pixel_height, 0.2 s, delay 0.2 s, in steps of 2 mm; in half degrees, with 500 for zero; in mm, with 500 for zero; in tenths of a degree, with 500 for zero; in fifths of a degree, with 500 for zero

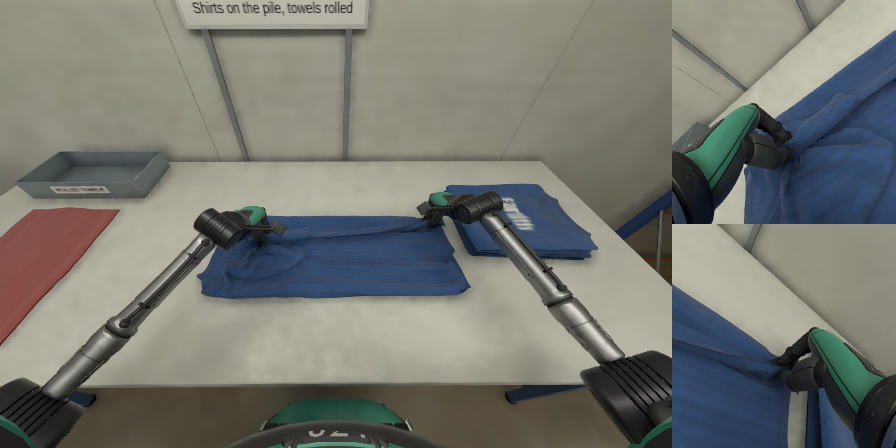R 278 512 480, 1 99 14, 1 -14 99, 0, tips 14 38 125, 25 48 125, 7 51 126, -10 43 56, -22 42 51. L -199 503 416, 0 99 15, 0 15 -99, 0, tips 15 -37 125, 24 -52 126, 7 -51 126, -10 -43 56, -22 -42 51. Base. Head 0 43. Camera 1342, 0 74 67, 100 0 0

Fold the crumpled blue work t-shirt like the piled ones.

R429220415500500500503t501493499i500517501m500515499r500498505l501498507 L262234419500500500505t500506499i500486500m500485499r500501505l501501504 B500500500 E499500
